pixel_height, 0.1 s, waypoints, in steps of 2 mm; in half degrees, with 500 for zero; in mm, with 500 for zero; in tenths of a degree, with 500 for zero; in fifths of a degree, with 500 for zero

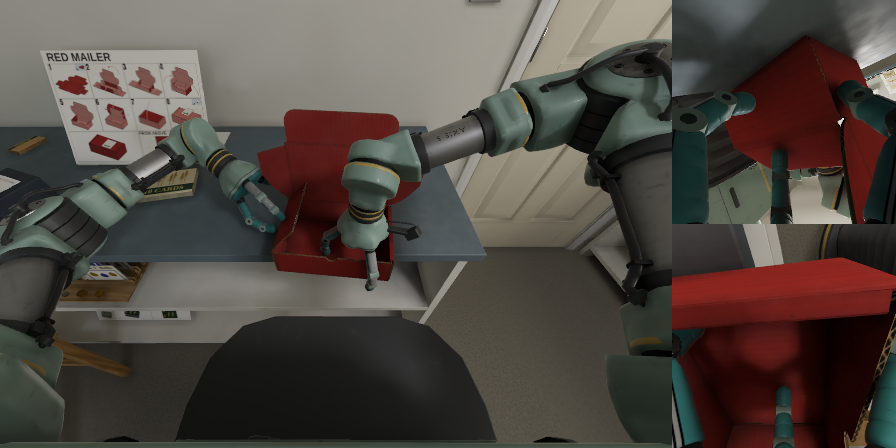R 47 459 311, -2 100 6, -68 3 -74, 121, tips 0 -69 147, 59 34 147, -59 34 147. L -123 413 389, 74 52 -43, 46 8 88, 80, tips 0 60 146, 32 -18 147, -38 -28 147. Base. Head 0 49. Camera 1274, 0 75 66, 100 0 0

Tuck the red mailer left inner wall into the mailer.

R357261398494500497485t500509502i500500500m497494501 L285213430497482499452t500474498i475514490m524520492 B500499500 E501499
